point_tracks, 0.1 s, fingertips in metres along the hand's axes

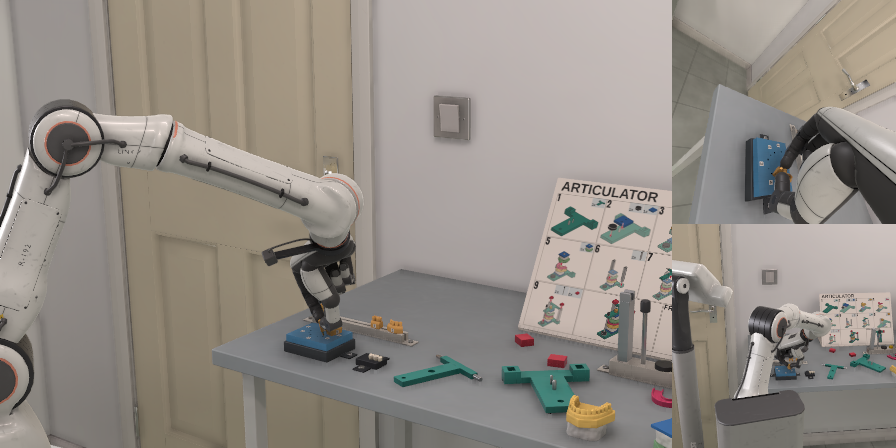R -17 176 1907, 22 91 35, -34 -27 90, 0, tips 24 50 155, 26 79 157, 9 64 89, -14 60 80, -31 60 72. Base. Camera 692, -2 -97 -25
0: (310.0, 262.3, 1.865)
1: (327.3, 326.4, 1.898)
2: (323.6, 322.4, 1.916)
3 thumb: (0.024, 0.050, 0.155)
4 index: (0.026, 0.079, 0.157)
5 middle: (0.009, 0.064, 0.089)
6 ring: (-0.014, 0.060, 0.080)
7 little: (-0.031, 0.060, 0.072)
base: (0.000, 0.000, 0.000)

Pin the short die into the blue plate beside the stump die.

0: (309.5, 263.0, 1.867)
1: (326.8, 327.1, 1.900)
2: (323.0, 323.0, 1.919)
3 thumb: (0.025, 0.056, 0.153)
4 index: (0.027, 0.074, 0.154)
5 middle: (0.009, 0.063, 0.090)
6 ring: (-0.014, 0.060, 0.079)
7 little: (-0.030, 0.059, 0.072)
